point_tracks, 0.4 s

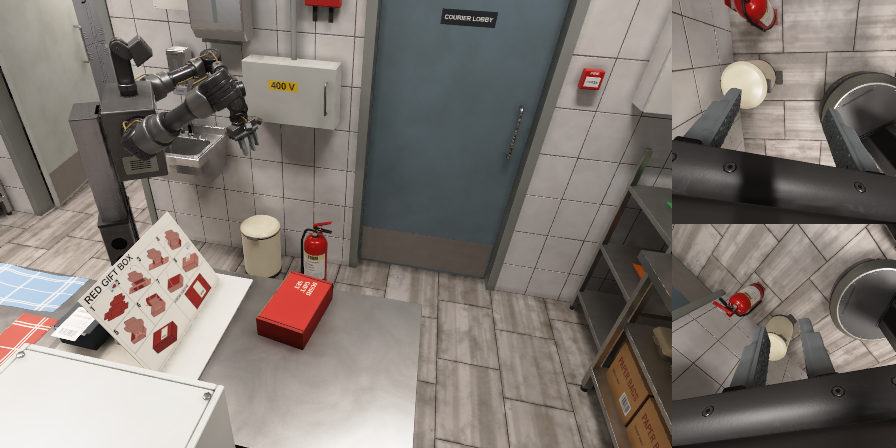R -347 -296 1710, 14 75 65, -67 55 -49, 30. L -416 -379 2109, 17 79 59, -44 60 -67, 80. Base. Camera 1930, 4 -82 -57
0: (239.5, 121.8, 1.632)
1: (252.9, 146.0, 1.722)
2: (243.3, 151.8, 1.697)
10: (243.2, 123.6, 2.038)
11: (244.5, 151.1, 2.075)
12: (256.2, 141.3, 2.143)
base: (0.000, 0.000, 0.000)

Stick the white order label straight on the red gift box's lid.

0: (239.6, 121.8, 1.632)
1: (253.0, 146.0, 1.722)
2: (243.4, 151.9, 1.697)
10: (243.3, 123.6, 2.038)
11: (244.5, 151.1, 2.075)
12: (256.3, 141.3, 2.143)
base: (-0.008, 0.000, 0.013)
